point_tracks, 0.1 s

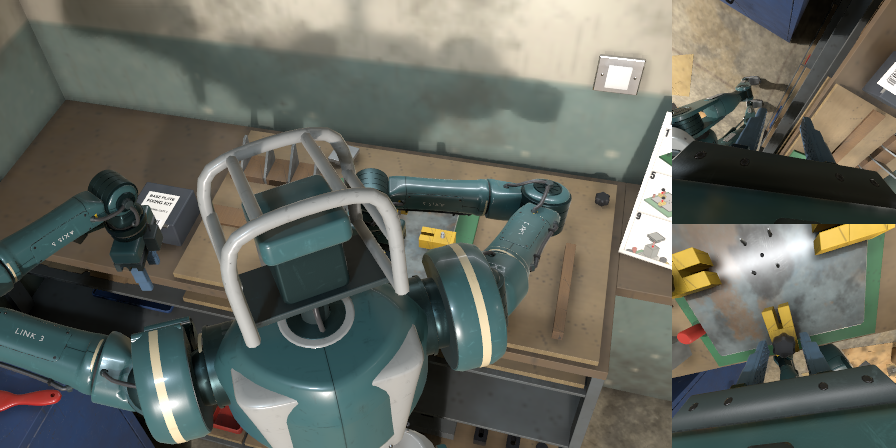R 80 75 1486, 9 65 76, 94 19 -27, 44. L -337 86 1367, 9 65 75, 5 -76 65, 48. Base. Camera 1280, -9 -65 -76
0: (372.4, 221.7, 1.395)
1: (360.0, 258.0, 1.495)
2: (391.2, 264.7, 1.477)
10: (128.5, 227.7, 1.277)
11: (152.4, 255.7, 1.389)
12: (144.4, 285.8, 1.345)
base: (0.000, 0.000, 0.000)

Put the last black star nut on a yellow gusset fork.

0: (372.4, 221.5, 1.395)
1: (359.8, 257.8, 1.495)
2: (391.5, 264.6, 1.477)
10: (128.7, 227.7, 1.276)
11: (152.5, 255.7, 1.389)
12: (144.6, 285.8, 1.345)
